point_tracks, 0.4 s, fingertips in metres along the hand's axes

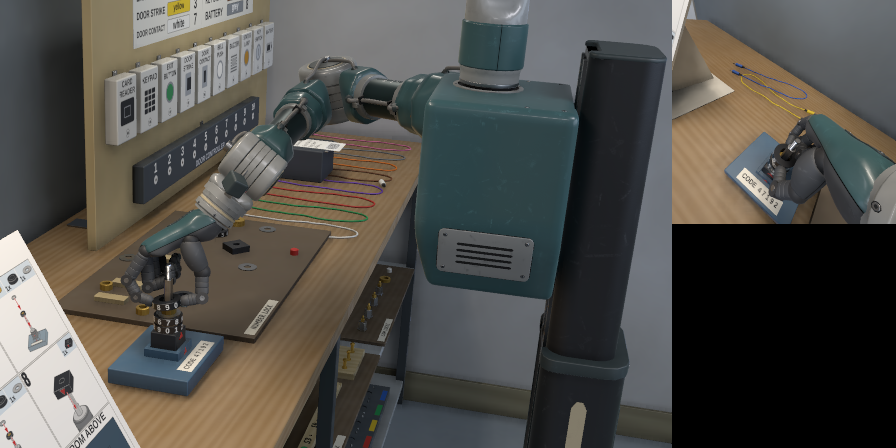R -224 113 1237, -5 100 2, -100 -5 -7, 20, tips 17 23 106, 17 70 108, 7 45 64, -10 43 57, -22 42 52. Base. Camera 605, 6 -94 -32
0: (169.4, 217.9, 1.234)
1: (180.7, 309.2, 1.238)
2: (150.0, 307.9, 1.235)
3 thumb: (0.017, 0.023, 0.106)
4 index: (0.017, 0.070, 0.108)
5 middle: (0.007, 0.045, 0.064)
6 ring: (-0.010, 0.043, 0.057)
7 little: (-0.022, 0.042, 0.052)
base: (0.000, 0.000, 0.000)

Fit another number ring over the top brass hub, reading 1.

0: (168.7, 223.4, 1.237)
1: (177.6, 314.3, 1.241)
2: (153.3, 313.6, 1.238)
3 thumb: (0.017, 0.027, 0.105)
4 index: (0.018, 0.064, 0.106)
5 middle: (0.007, 0.045, 0.063)
7 little: (-0.022, 0.041, 0.052)
